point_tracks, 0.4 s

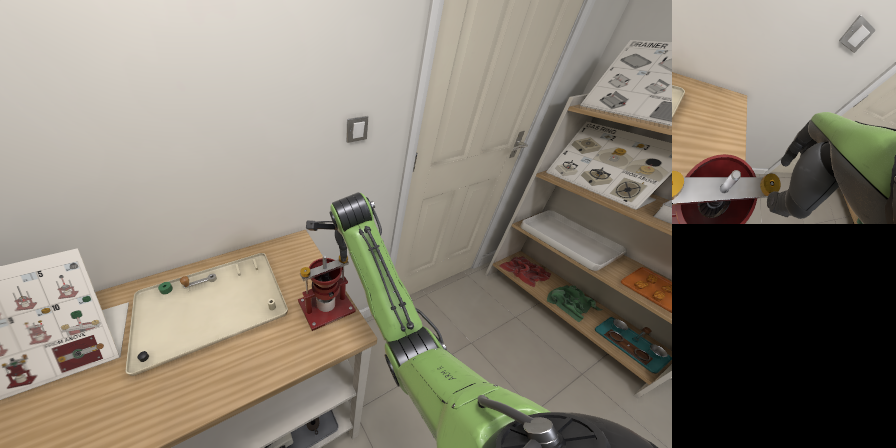R 21 70 745, 0 80 61, 5 -61 79, 22, tips 15 21 124, 15 73 125, 7 44 74, -10 40 66. Base. Camera 1581, 0 -80 -61
0: (343.6, 212.4, 0.672)
1: (342.5, 254.4, 0.728)
2: (343.0, 243.7, 0.761)
3: (0.015, 0.021, 0.124)
4: (0.015, 0.073, 0.125)
5: (0.007, 0.044, 0.074)
6: (-0.010, 0.040, 0.066)
base: (0.000, 0.000, 0.000)

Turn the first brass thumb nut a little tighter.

0: (343.5, 214.1, 0.675)
1: (342.4, 255.7, 0.731)
2: (342.9, 245.0, 0.764)
4: (0.015, 0.072, 0.125)
